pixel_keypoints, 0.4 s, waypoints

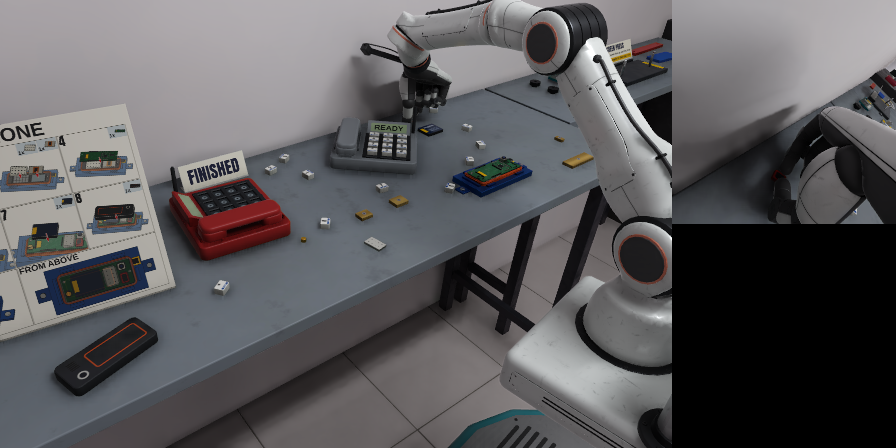R 202 -272 1487, -2 82 57, 48 -49 73, 0, tips 24 51 155, 27 79 157, 9 62 92, -14 58 82, -31 58 74. Base. Camera 616, 2 -82 -56

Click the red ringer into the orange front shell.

R595262468587333467592328472t501506497i500494497m500502497r500503498l500500499 B500500500
